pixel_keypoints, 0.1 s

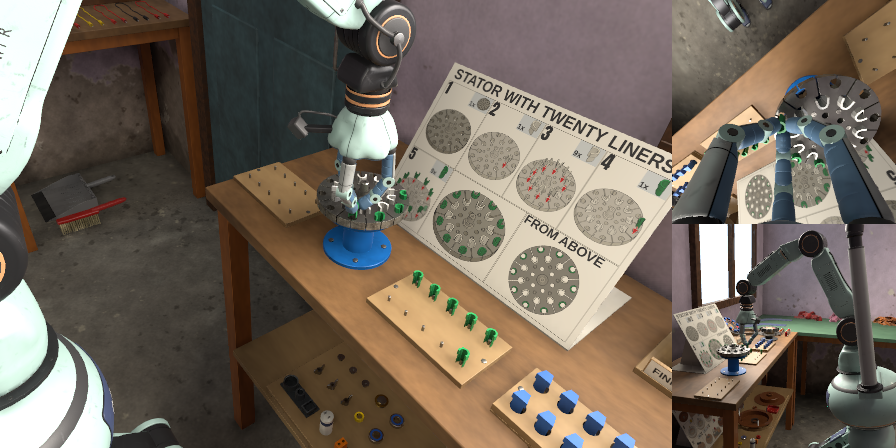R 30 -36 767, -7 80 60, 47 -50 72, 6, tips 0 -12 146, 10 5 146, -9 4 145. Base. Camera 568, 7 -80 -60

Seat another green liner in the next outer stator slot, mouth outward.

R527355501516469504522460498t500505498i497495498m501497499 B500500500
